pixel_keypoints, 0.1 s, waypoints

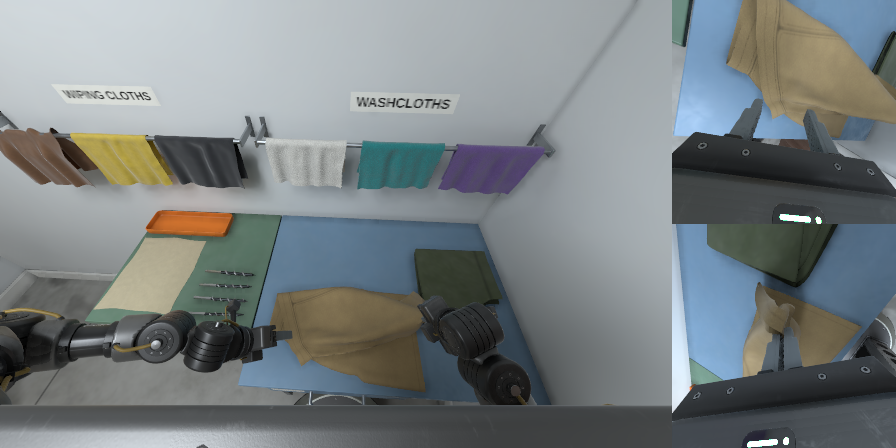R 233 244 613, 2 30 95, 49 83 -27, 3. L -157 305 654, 44 32 84, 88 -34 -33, 58. Base. Head 0 50. Camera 1620, 0 -64 -77

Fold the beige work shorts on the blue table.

R610649500587634502594652498 L411673504455660506432670504 B500500500 E503498
